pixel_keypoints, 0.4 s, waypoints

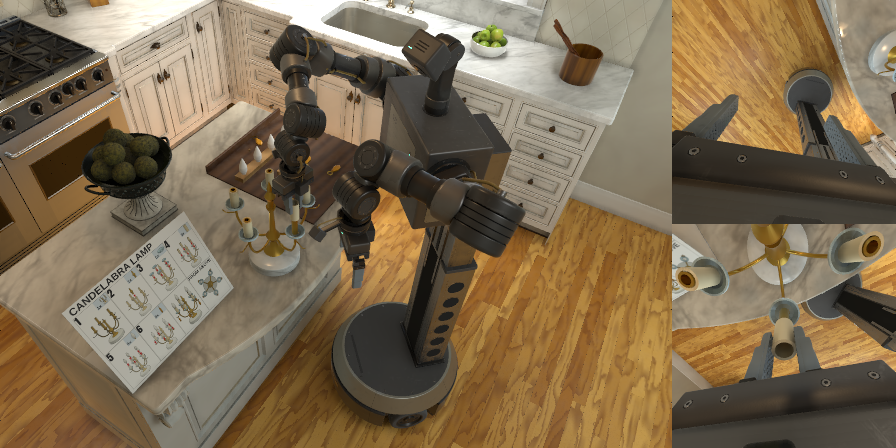R -118 -49 1441, -4 69 73, 69 -51 52, 26. L 32 86 1161, -4 69 73, -21 -71 67, 110. Base. Camera 1341, 4 -69 -73

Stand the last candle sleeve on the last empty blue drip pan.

R456425502452479504462468501 L516501500 B500500500
